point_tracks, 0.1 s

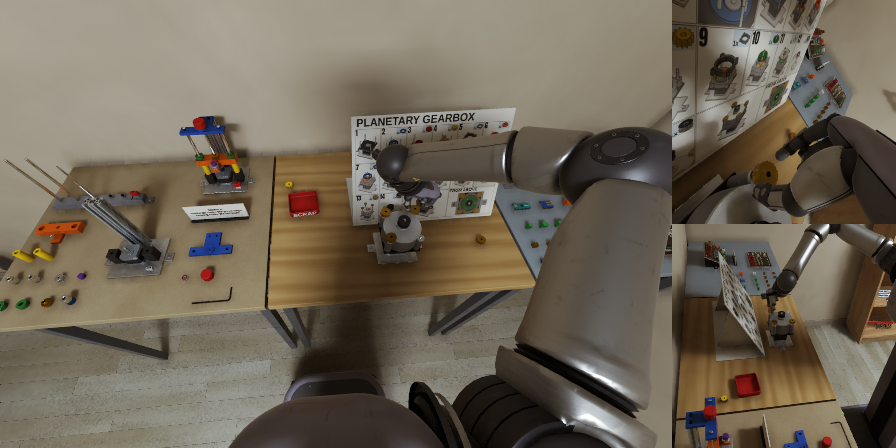R 201 -45 666, 0 55 83, 97 -20 13, 18, tips 13 18 105, 13 60 106, 6 37 53, -8 36 47. Base. Camera 669, 0 -55 -83
0: (430.2, 170.3, 0.566)
1: (408.8, 206.5, 0.664)
2: (423.0, 203.5, 0.669)
3: (0.013, 0.018, 0.105)
4: (0.013, 0.060, 0.106)
5: (0.006, 0.037, 0.053)
6: (-0.008, 0.036, 0.047)
base: (0.000, 0.000, 0.000)

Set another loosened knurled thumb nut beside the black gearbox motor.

0: (429.9, 170.9, 0.565)
1: (408.0, 203.1, 0.669)
2: (423.4, 207.5, 0.662)
3: (0.012, 0.018, 0.105)
5: (0.006, 0.037, 0.058)
6: (-0.008, 0.035, 0.052)
